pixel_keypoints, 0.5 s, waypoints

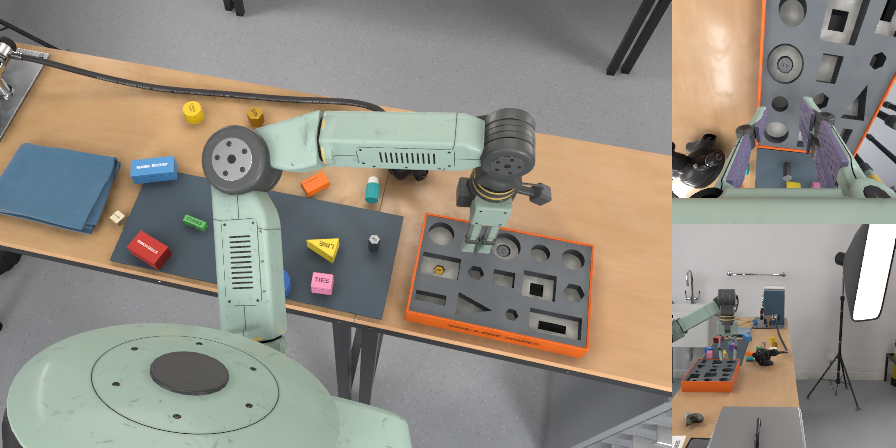R 230 10 1020, 3 46 89, -10 88 -46, 41. Camera 1000, -2 -46 -89

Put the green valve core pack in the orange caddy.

R520435514510464515529520510
